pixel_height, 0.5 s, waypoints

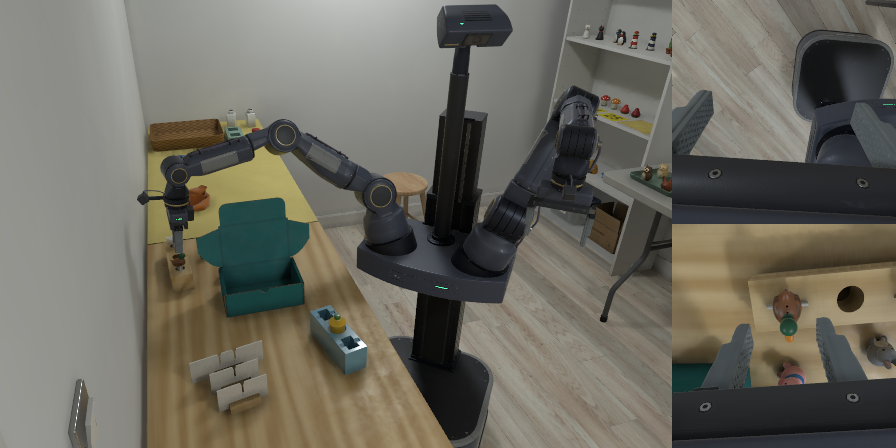R -448 777 1321, -10 99 -3, -36 0 93, 50. L 506 598 1068, 0 100 0, -91 0 41, 110. Base. Camera 917, 0 47 88, 100 -1 0

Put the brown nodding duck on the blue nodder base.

R178261079500500500500 L554234319500500500500 B500500500
